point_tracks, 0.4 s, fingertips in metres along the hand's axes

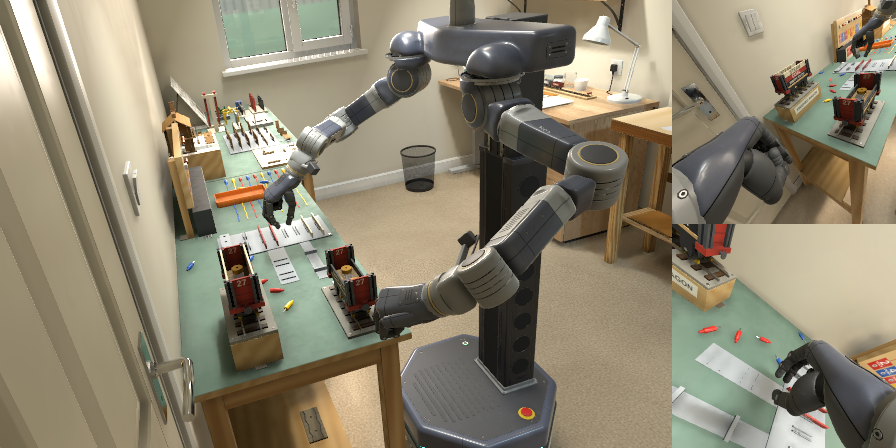R -150 -6 1453, 9 90 43, -95 20 -23, 16, tips 15 31 125, 24 62 125, 6 62 125, -10 40 66, -21 39 59. L 105 182 923, -3 68 74, 97 20 -15, 0, tips 21 -44 81, 17 -48 125, 6 -44 74, -10 -40 66, -22 -39 60. Base. Camera 719, -11 -89 -43
0: (275.6, 181.1, 1.401)
1: (287.8, 219.7, 1.457)
2: (275.2, 222.3, 1.449)
3 thumb: (0.015, 0.031, 0.125)
4 index: (0.024, 0.062, 0.125)
5 middle: (0.006, 0.062, 0.125)
6 ring: (-0.010, 0.040, 0.066)
7 little: (-0.021, 0.039, 0.059)
10: (402.5, 286.0, 0.835)
11: (399.7, 327.0, 0.921)
12: (388.7, 324.3, 0.924)
13 thumb: (0.021, -0.044, 0.081)
14 index: (0.017, -0.048, 0.125)
15 middle: (0.006, -0.044, 0.074)
16 ring: (-0.010, -0.040, 0.066)
17 little: (-0.022, -0.039, 0.060)
base: (0.000, 0.000, 0.000)

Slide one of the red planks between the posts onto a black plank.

0: (258.6, 179.1, 1.482)
1: (271.3, 215.7, 1.538)
2: (259.4, 218.3, 1.530)
10: (402.3, 285.9, 0.835)
11: (399.6, 326.9, 0.921)
12: (388.5, 324.3, 0.924)
